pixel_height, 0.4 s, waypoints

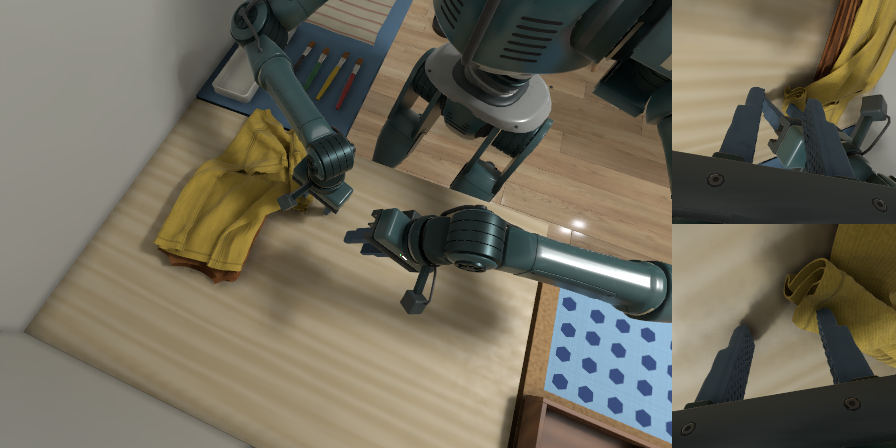R -31 663 325, -14 98 11, -78 -18 60, 50. L 48 537 185, -59 77 24, -72 -64 28, 31. Base. Camera 684, 1 93 38, 100 -1 0

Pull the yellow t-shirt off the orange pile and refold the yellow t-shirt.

R317200021499501500497 L359242147 B500500500
